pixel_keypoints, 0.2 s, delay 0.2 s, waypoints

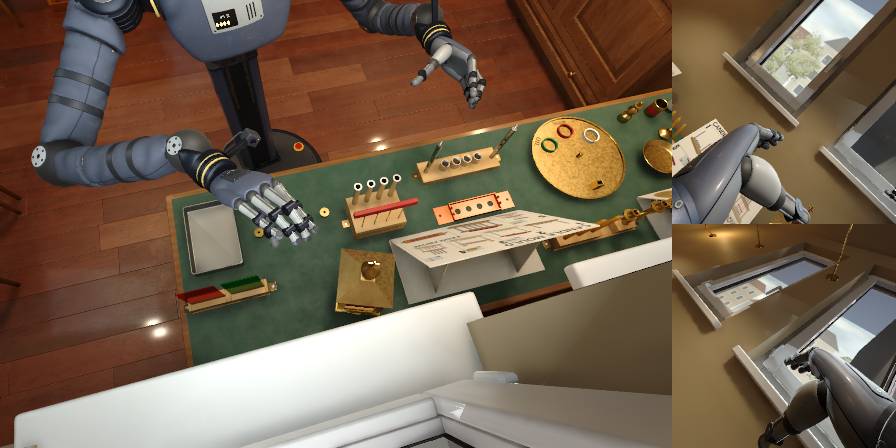R -70 17 583, 53 84 16, 54 -19 -82, 96, tips 15 -12 123, 21 106 124, 4 106 125, -13 107 122, -28 104 102. L 216 -270 765, -43 84 -33, -89 -33 31, 96, tips 15 12 123, 21 -106 124, 4 -106 125, -13 -107 122, -28 -104 102. Camera 1074, 4 -35 -94

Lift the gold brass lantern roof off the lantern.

R423478611447524673469572707t500500500i500500500m500500500r500500500l500500500 L626234500
